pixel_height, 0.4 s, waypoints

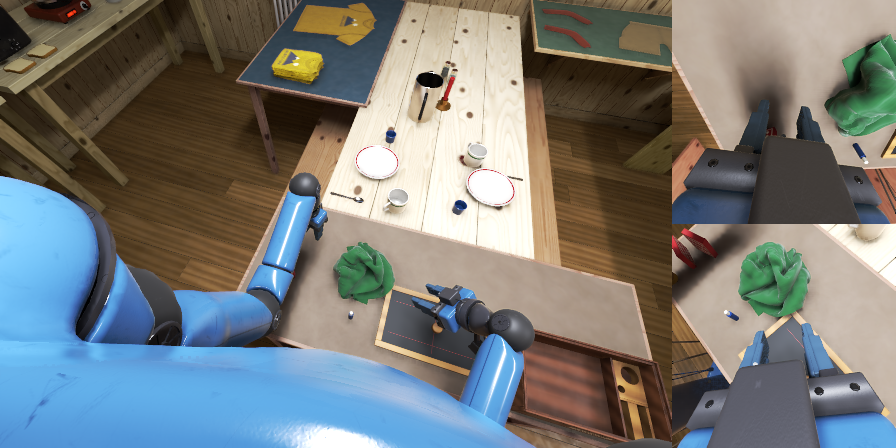R 228 725 218, -44 74 51, 76 0 65, 45. L -75 792 446, 1 100 -2, 85 -2 -53, 38. Base. Camera 909, 0 86 51, 100 0 0

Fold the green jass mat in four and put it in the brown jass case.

R424296181500500500500 L344232090500511498500
